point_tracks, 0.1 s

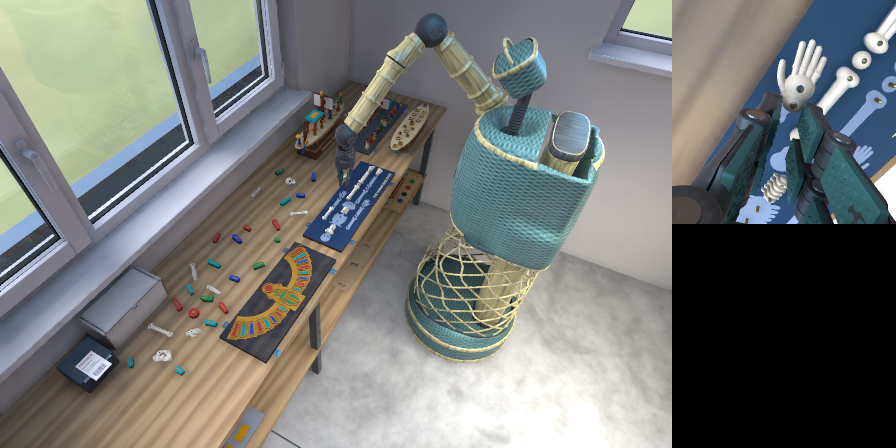R 36 -192 1900, -1 69 73, 99 13 -11, 16. Base. Camera 1348, 1 -68 -73
0: (344.3, 156.4, 1.813)
1: (339.3, 178.0, 1.902)
2: (347.6, 179.1, 1.898)
base: (0.000, 0.000, 0.000)

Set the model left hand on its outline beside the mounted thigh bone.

0: (341.1, 162.4, 1.799)
1: (336.7, 183.6, 1.889)
2: (344.0, 185.3, 1.883)
